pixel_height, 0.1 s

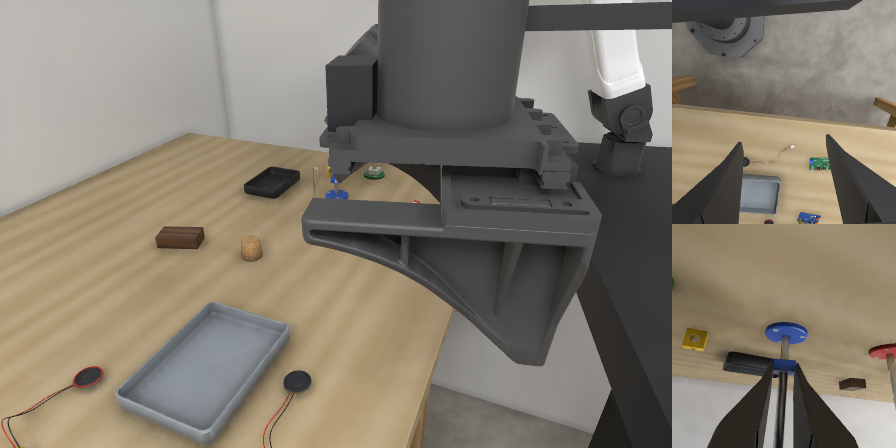R 5 322 749, -71 70 5, -7 0 -100, 19. L 90 146 187, 2 100 -3, -19 -2 -98, 75. Camera 366, -1 49 87, 100 2 0

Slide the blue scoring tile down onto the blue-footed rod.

R341183026500500500490
